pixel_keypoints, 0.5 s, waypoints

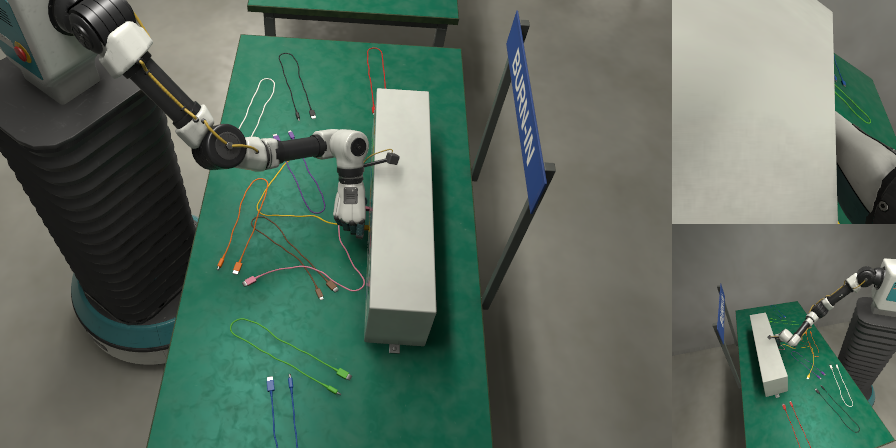R 61 16 1586, 13 60 79, -10 80 -59, 0, tips 19 35 106, 19 55 108, 6 46 63, -10 44 56, -22 42 50. Base. Camera 1344, 3 -57 -82

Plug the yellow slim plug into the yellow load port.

R519462500524504499523510502t501506497i502492496m500500500r500500500l500500500
